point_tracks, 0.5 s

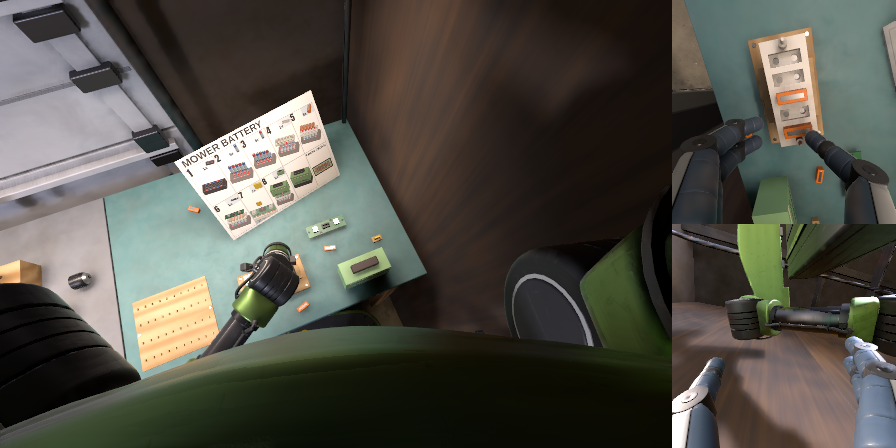R 229 248 459, 3 -25 -97, 9 97 -24, 126, tips 0 -75 146, 12 74 147, -12 74 147. L -146 135 821, -9 40 91, -11 -92 39, 45, tips 0 32 146, 12 -31 147, -12 -31 147. Base. Head -7 68. Camera 1794, 0 -37 -93
0: (454.1, 370.4, 0.576)
1: (476.9, 336.6, 0.477)
2: (497.8, 443.2, 0.442)
3: (0.000, -0.075, 0.146)
4: (0.012, 0.074, 0.147)
5: (-0.012, 0.074, 0.147)
10: (276.7, 260.4, 0.711)
11: (280.2, 261.4, 0.834)
12: (281.1, 285.2, 0.808)
13: (0.000, 0.032, 0.146)
14: (0.012, -0.031, 0.147)
15: (-0.012, -0.031, 0.147)
base: (0.000, 0.000, 0.000)
head: (-0.120, 1.191)

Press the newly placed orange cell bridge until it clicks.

0: (454.1, 370.5, 0.576)
1: (476.9, 336.7, 0.477)
2: (497.8, 443.3, 0.442)
10: (272.7, 268.5, 0.710)
11: (280.6, 267.1, 0.833)
12: (281.6, 291.2, 0.809)
13: (0.000, 0.033, 0.146)
14: (0.012, -0.030, 0.147)
head: (-0.121, 1.189)
